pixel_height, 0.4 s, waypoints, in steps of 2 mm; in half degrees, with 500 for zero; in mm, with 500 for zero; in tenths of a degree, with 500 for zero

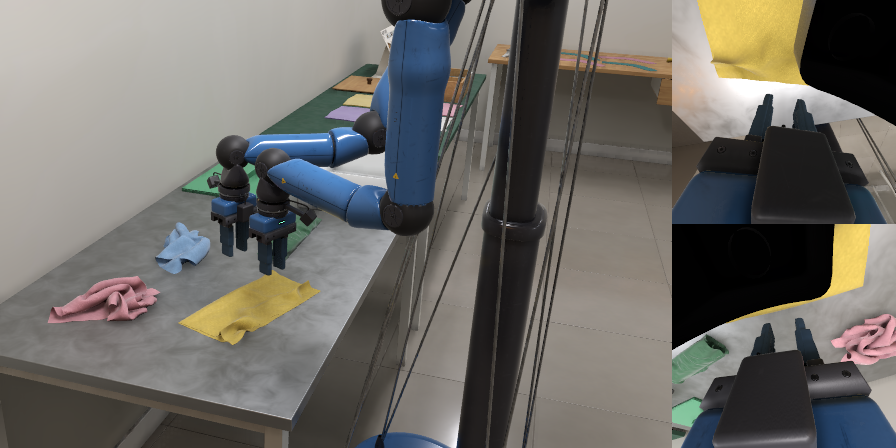R -202 686 1492, -1 100 0, -64 0 -77, 32. L -110 686 1408, 0 100 0, 64 1 77, 31. Base. Camera 1612, 2 38 92, 100 -4 0

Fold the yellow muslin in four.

R232279424500490500500 L273294424500490500500 B500500500
